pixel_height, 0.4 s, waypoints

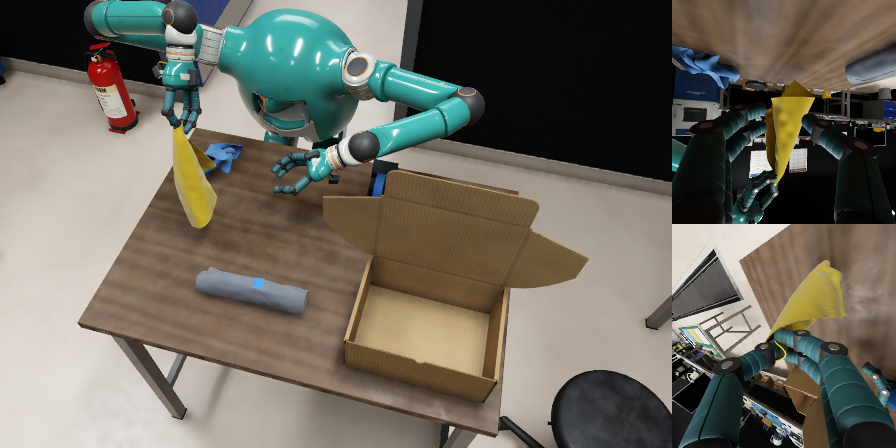R -347 859 910, -8 82 -56, 48 52 70, 0, tips 0 -6 143, 12 -2 142, -12 3 144. L -134 1024 898, -88 47 -3, 4 0 -100, 39, tips 0 29 146, 12 -28 147, -12 -27 147. Base. Camera 1184, 1 80 60, 100 -1 0

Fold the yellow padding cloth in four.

R190119353493488519500t500520488i500491495m500488494 L281178160500496506499t500499500i500501500m500499500
